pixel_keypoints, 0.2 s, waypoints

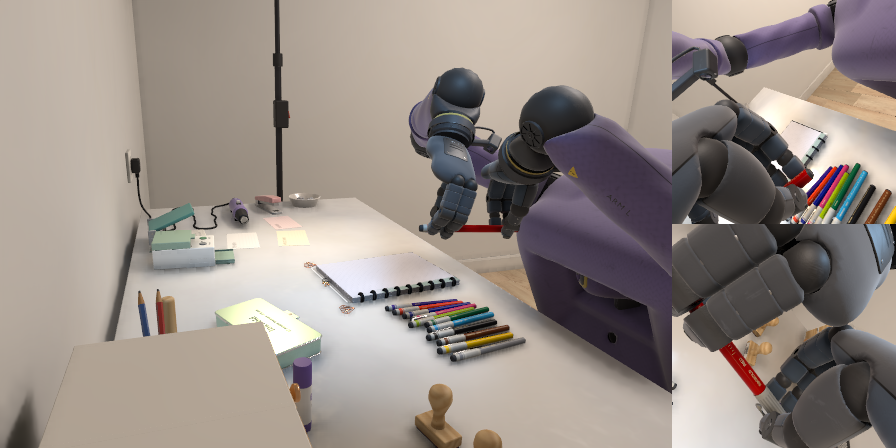R 142 0 677, -33 91 25, 5 29 -96, 9, tips 17 26 105, 26 51 107, 7 51 107. L 234 0 684, -4 88 48, 5 48 -88, 4, tips 17 -28 105, 26 -48 106, 7 -48 106. Camera 379, 2 -96 -27

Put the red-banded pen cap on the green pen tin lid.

R637375501600495495603502507t500505499i500496498m500497500 L685376500668504503664493497t502480493i500513493m500507497
